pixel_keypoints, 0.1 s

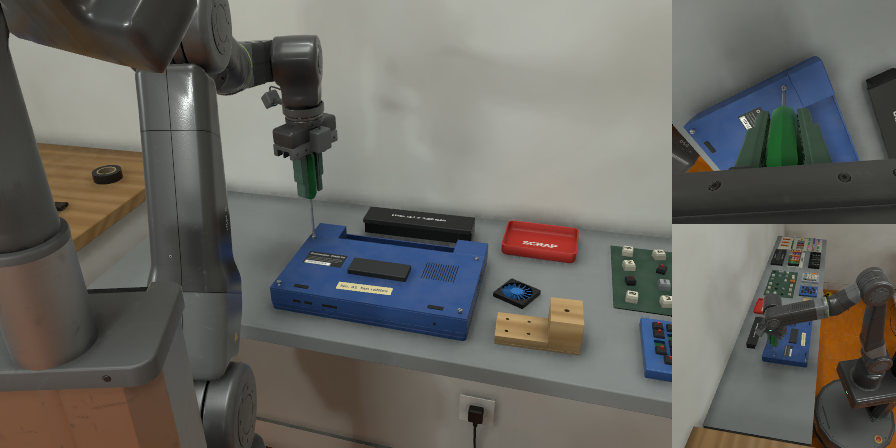R -46 -66 1122, 6 88 47, 65 -39 65, 24. Base. Camera 1438, -5 -88 -47

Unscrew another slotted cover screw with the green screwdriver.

R469345500472446505474438495 B500500500
